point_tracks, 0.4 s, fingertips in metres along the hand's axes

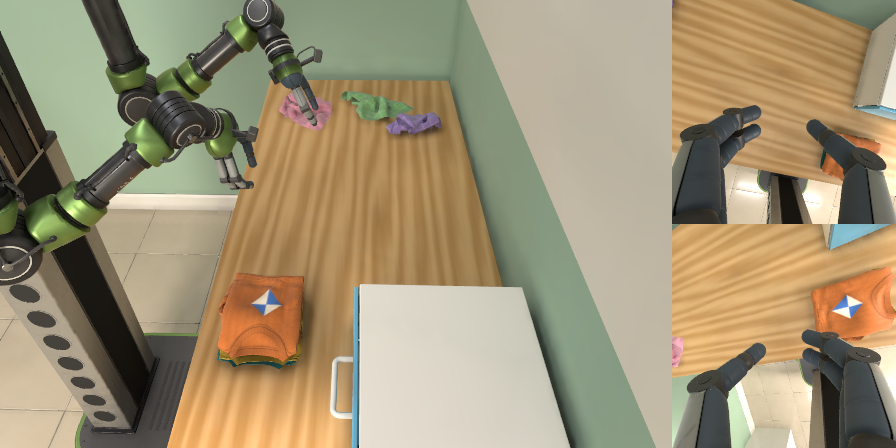R -185 -108 1074, 32 56 76, -20 83 -53, 40, tips 0 -29 146, 12 28 147, -12 28 147. L -59 -263 1212, 40 68 61, 13 62 -78, 50, tips 0 34 145, 12 -33 146, -12 -33 147. Base. Camera 1765, -1 -74 -67
0: (218.4, 131.1, 0.982)
1: (250.6, 160.3, 1.090)
2: (242.4, 182.4, 1.058)
3 thumb: (0.000, -0.029, 0.146)
4 index: (0.012, 0.028, 0.147)
5 middle: (-0.012, 0.028, 0.147)
10: (286.6, 67.5, 1.139)
11: (311.4, 118.4, 1.185)
12: (308.7, 105.1, 1.239)
13 thumb: (0.000, 0.034, 0.145)
14 index: (0.012, -0.033, 0.146)
15 middle: (-0.012, -0.033, 0.147)
base: (0.000, 0.000, 0.000)

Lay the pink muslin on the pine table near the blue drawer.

0: (218.9, 131.4, 0.982)
1: (251.0, 160.6, 1.090)
2: (242.8, 182.6, 1.058)
4 index: (0.012, 0.027, 0.147)
10: (287.0, 67.7, 1.139)
11: (311.8, 118.6, 1.185)
12: (309.1, 105.2, 1.239)
base: (0.013, 0.079, 0.000)
